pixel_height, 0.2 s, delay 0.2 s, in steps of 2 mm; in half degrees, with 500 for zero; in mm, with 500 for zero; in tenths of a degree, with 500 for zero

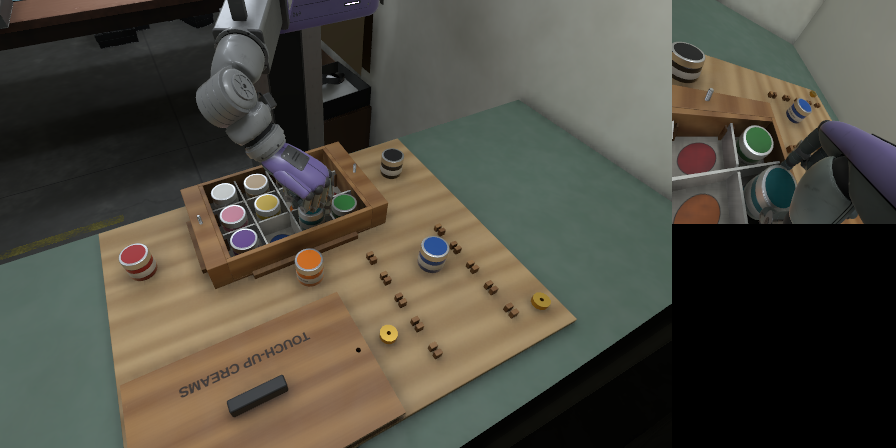R -46 496 477, 0 100 0, 95 0 -31, 20, tips 15 19 122, 16 76 123, 7 33 70, -8 28 64, -17 31 57. Base. Camera 1384, 0 75 66, 100 0 0

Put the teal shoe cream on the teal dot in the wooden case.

R311212434500500500486t500501500i500499500m500500501l501500500 B500500500
